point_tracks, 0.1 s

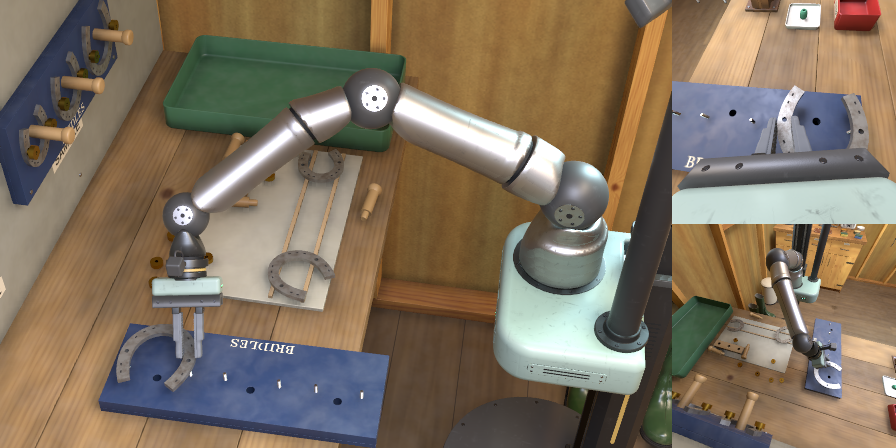R -243 209 1662, 2 100 1, -100 2 -2, 19. Base. Camera 1373, 0 -72 -69
0: (186.5, 276.9, 1.661)
1: (199.9, 349.1, 1.662)
2: (176.1, 349.6, 1.661)
base: (0.000, 0.000, 0.000)

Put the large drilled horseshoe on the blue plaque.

0: (186.4, 276.2, 1.660)
1: (193.9, 348.6, 1.661)
2: (181.8, 348.9, 1.661)
